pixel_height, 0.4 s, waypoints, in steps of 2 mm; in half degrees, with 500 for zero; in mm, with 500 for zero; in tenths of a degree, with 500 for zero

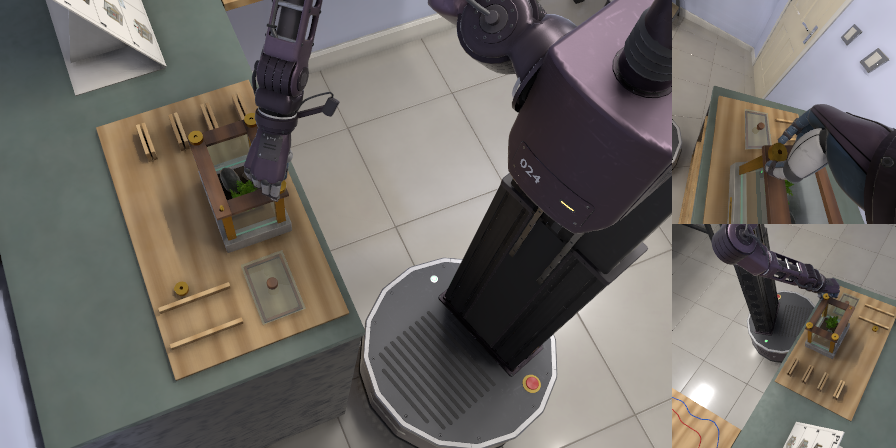R -70 1026 537, 0 100 0, -25 0 -97, 18, tips 14 17 104, 14 56 105, 5 38 59, -8 35 52, -18 34 47. Base. Camera 2066, 2 91 42, 100 -2 0

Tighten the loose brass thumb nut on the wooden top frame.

R277185520500500500489t487509500i512492499m500500500r500500500l500500499 B500500500
